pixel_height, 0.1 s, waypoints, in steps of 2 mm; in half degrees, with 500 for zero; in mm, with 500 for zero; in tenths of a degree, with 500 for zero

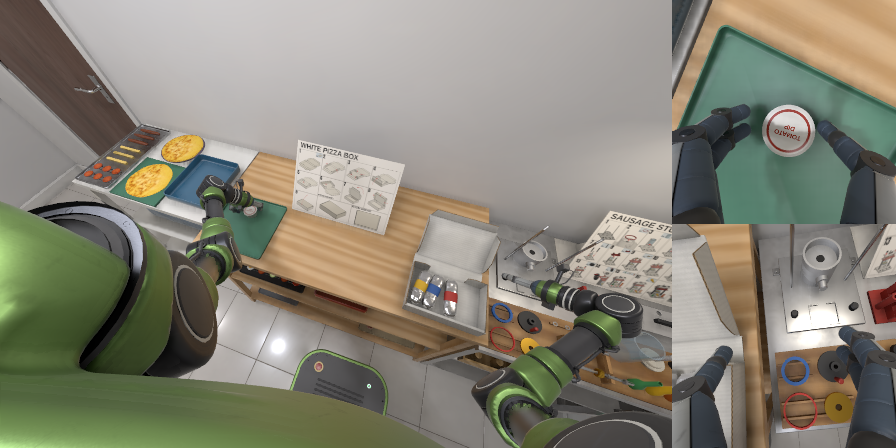R 621 774 276, 20 83 52, 93 0 -36, 117, tips 0 -67 145, 12 67 147, -12 66 147. L -376 860 640, -9 94 33, 100 8 5, 73, tips 0 46 145, 12 -44 146, -12 -44 146. Base. Camera 1736, 0 84 55, 100 0 0

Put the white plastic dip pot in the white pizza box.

R528283481500500500499t500500500i500500500m500500500 L248209434500500501499t500498500i500502500m500502500 B500500500
